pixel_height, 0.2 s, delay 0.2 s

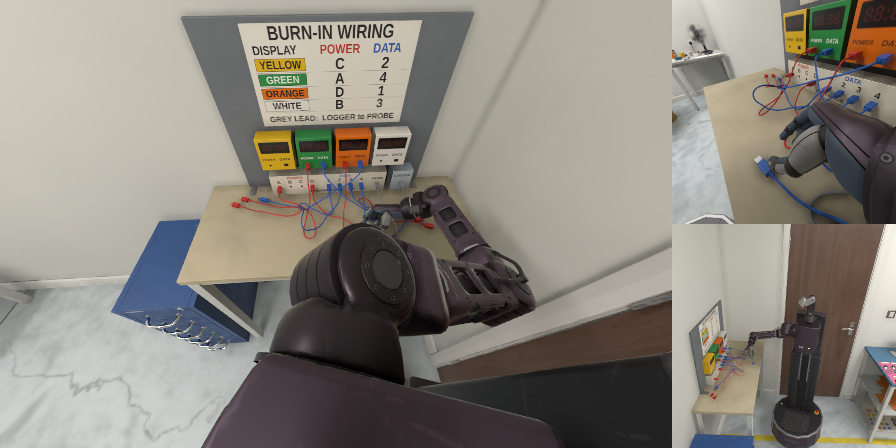R 93 533 389, -54 70 -46, -64 0 76, 16, tips 12 20 104, 12 60 106, 5 37 62, -8 34 55, -18 32 50. Base. Head -78 52. Camera 609, 0 79 61, 100 0 0

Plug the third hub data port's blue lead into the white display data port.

R367238039500493500499t500499500i500500500m500500500r500500500l500500500
